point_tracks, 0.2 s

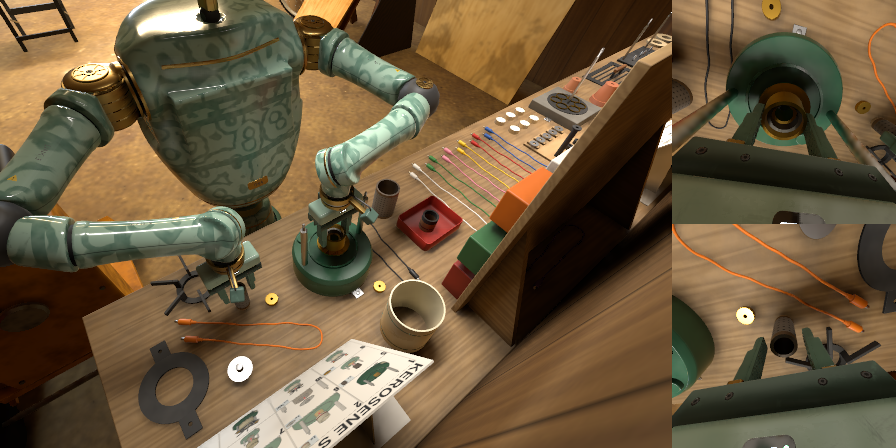R -213 144 731, -6 62 78, -80 44 -41, 50. L -5 25 784, -5 63 78, -80 44 -41, 54. Base. Camera 746, 6 -62 -78
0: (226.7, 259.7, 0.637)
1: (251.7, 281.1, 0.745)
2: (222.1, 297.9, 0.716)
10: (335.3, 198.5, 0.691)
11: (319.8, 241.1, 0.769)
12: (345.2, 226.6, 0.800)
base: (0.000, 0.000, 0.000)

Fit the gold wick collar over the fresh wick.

0: (226.6, 259.6, 0.637)
1: (251.6, 281.1, 0.745)
2: (222.0, 297.9, 0.716)
10: (335.3, 200.4, 0.695)
11: (321.6, 241.6, 0.775)
12: (343.5, 229.1, 0.802)
